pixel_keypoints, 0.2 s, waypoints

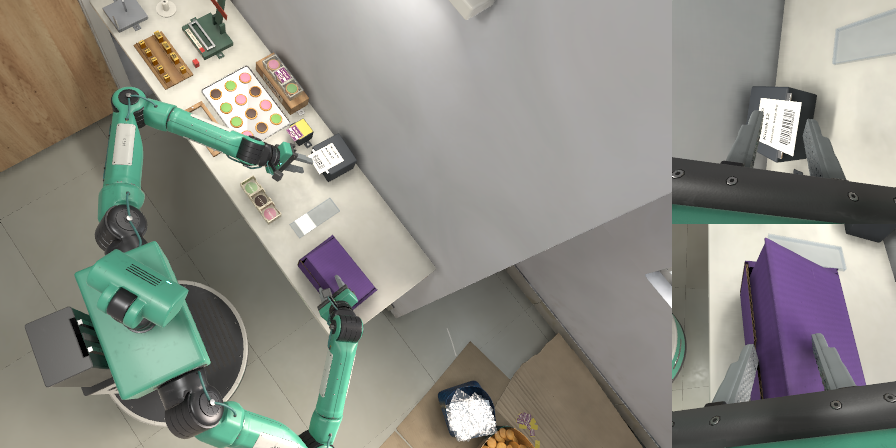R -18 190 1667, -23 -47 85, 76 -63 -14, 54. L -102 -190 1747, 73 14 67, -63 51 59, 40. Base. Camera 1762, 15 -28 -95

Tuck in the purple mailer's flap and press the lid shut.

R502625498480605497502580501 L438395509462412509472396508 B500500500
